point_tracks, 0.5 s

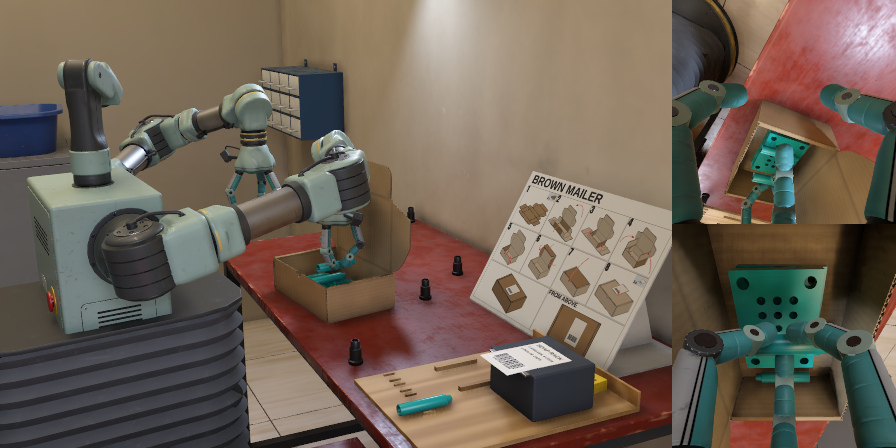R 2 82 1668, 3 96 26, -100 2 2, 16, tips 0 -15 144, 12 4 144, -17 11 146. L -181 -36 1805, 3 96 26, 10 -26 96, 67, tips 0 41 144, 36 -20 144, -36 -20 144. Base. Camera 604, -3 -96 -26
0: (334.5, 207.1, 1.636)
1: (344.6, 261.5, 1.667)
2: (327.7, 261.9, 1.668)
3: (0.000, -0.015, 0.144)
4: (0.012, 0.004, 0.144)
5: (-0.017, 0.011, 0.146)
10: (253.6, 156.0, 1.773)
11: (260.2, 202.8, 1.847)
12: (252.9, 212.0, 1.763)
13: (0.000, 0.041, 0.144)
14: (0.036, -0.020, 0.144)
15: (-0.036, -0.020, 0.144)
base: (0.000, 0.000, 0.000)

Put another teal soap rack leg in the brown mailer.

0: (335.4, 226.4, 1.647)
1: (342.3, 280.1, 1.679)
2: (332.0, 280.3, 1.680)
3: (-0.001, -0.015, 0.144)
4: (0.005, 0.006, 0.142)
5: (-0.004, 0.005, 0.140)
10: (253.7, 155.9, 1.773)
11: (260.3, 202.8, 1.846)
12: (253.0, 212.0, 1.763)
